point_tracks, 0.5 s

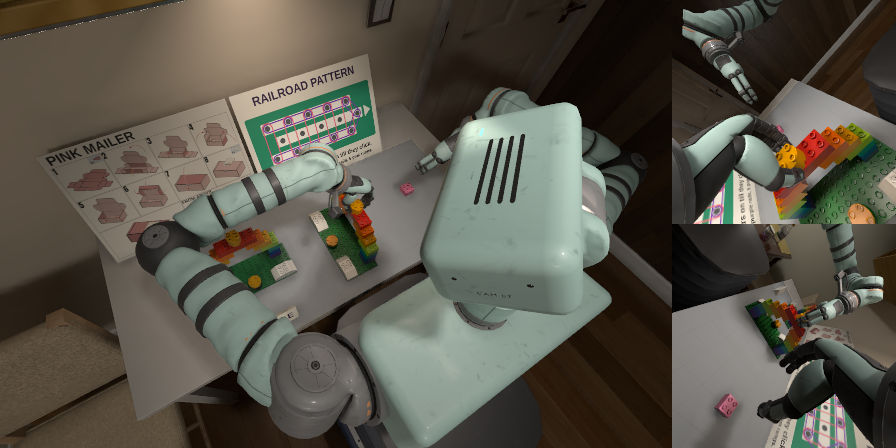R 248 -150 809, -17 26 95, -88 40 -27, 54, tips 13 6 105, 18 72 105, 3 73 106. L 51 -44 762, -3 51 86, -88 39 -26, 25, tips 13 -19 104, 18 -57 105, 4 -56 105. Base. Camera 798, 4 -51 -86
0: (457.0, 140.9, 0.695)
1: (443.0, 159.6, 0.819)
2: (420.1, 169.6, 0.800)
3: (0.013, 0.006, 0.105)
4: (0.018, 0.072, 0.105)
5: (0.003, 0.073, 0.106)
10: (361.0, 172.8, 0.659)
11: (347.9, 208.5, 0.756)
12: (364.0, 201.5, 0.768)
13: (0.013, -0.019, 0.104)
14: (0.018, -0.057, 0.105)
15: (0.004, -0.056, 0.105)
base: (0.000, 0.000, 0.000)

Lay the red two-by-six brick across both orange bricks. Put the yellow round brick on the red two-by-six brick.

0: (457.1, 141.0, 0.695)
1: (443.0, 159.6, 0.819)
2: (420.2, 169.6, 0.799)
10: (361.2, 172.6, 0.656)
11: (346.9, 208.9, 0.753)
12: (365.3, 200.9, 0.766)
13: (0.013, -0.015, 0.105)
14: (0.018, -0.060, 0.106)
15: (0.004, -0.060, 0.105)
